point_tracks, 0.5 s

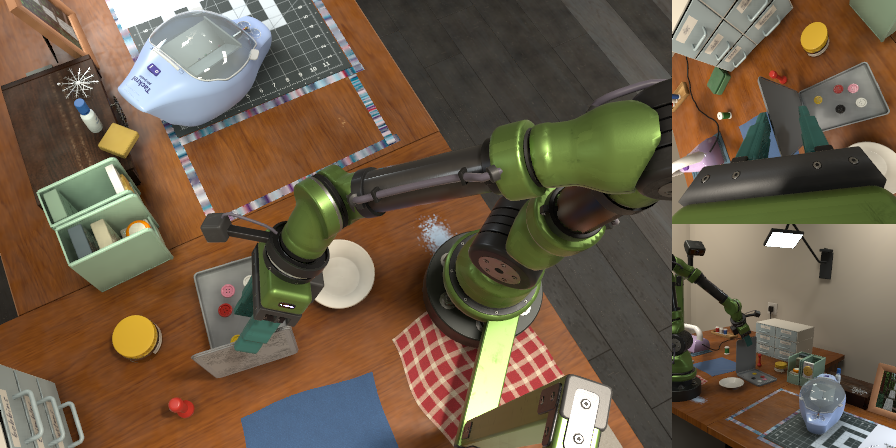R -105 122 733, -45 66 60, -12 -71 69, 41. Camera 1649, -1 -39 -92
0: (287.7, 262.3, 0.661)
1: (248.0, 346.0, 0.712)
2: (247.0, 303.8, 0.755)

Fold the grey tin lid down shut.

0: (268.9, 202.0, 0.737)
1: (222.9, 279.3, 0.780)
2: (236.6, 250.3, 0.829)
